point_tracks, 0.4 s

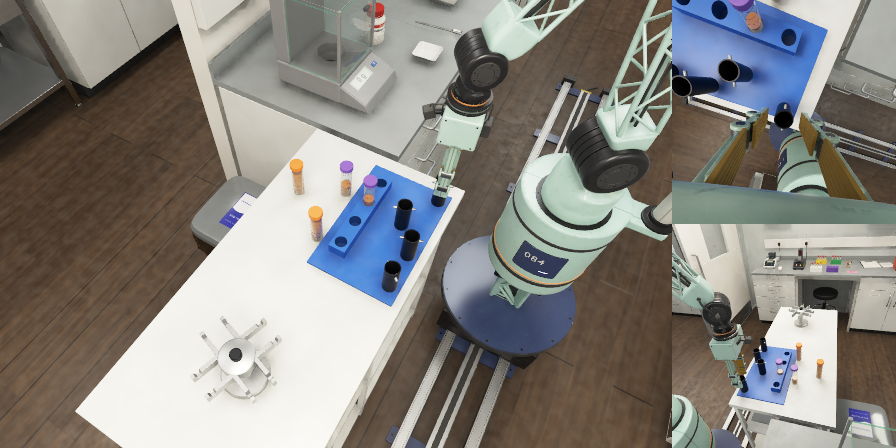R 268 -113 1131, 0 56 83, 33 -78 53, 62. Base. Camera 982, 0 -56 -83
0: (454.5, 142.4, 1.032)
1: (440.7, 189.4, 1.109)
2: (447.6, 164.8, 1.153)
base: (0.000, 0.000, 0.000)

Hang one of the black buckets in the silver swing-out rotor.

0: (454.5, 142.4, 1.032)
1: (442.1, 184.0, 1.119)
2: (446.1, 169.9, 1.144)
